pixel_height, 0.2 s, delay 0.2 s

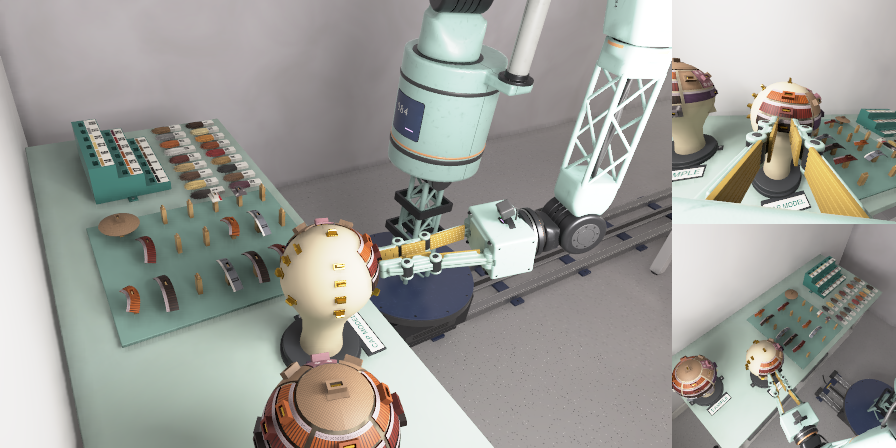R 143 574 688, -97 19 -17, -18 0 98, 22. Camera 788, 5 59 81, 100 -8 0

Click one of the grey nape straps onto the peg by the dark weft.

R389260214500500500516
